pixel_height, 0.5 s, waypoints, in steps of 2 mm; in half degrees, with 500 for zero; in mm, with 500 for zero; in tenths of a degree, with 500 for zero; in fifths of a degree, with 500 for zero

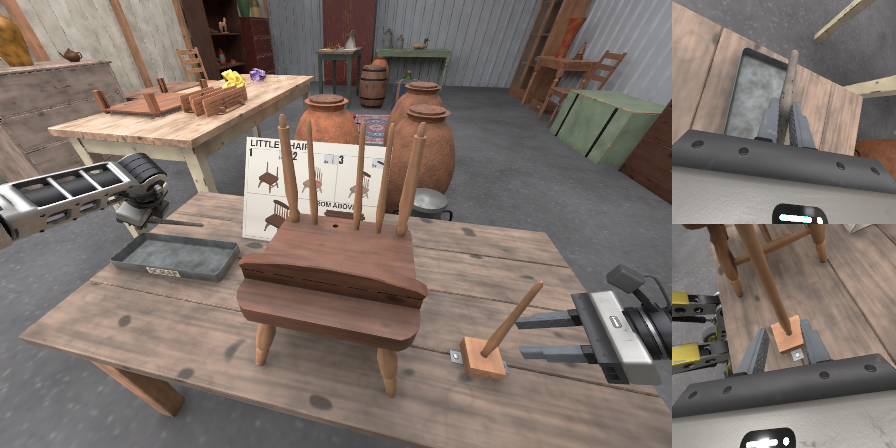R 310 393 205, -71 64 29, 38 0 93, 42. L -477 374 496, -54 77 34, 15 -30 94, 14. Base. Head 5 38. Camera 1112, 0 62 79, 100 0 0

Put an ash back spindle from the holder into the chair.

R493337344500500500500 L144219369500500500486 B500500500 E500500
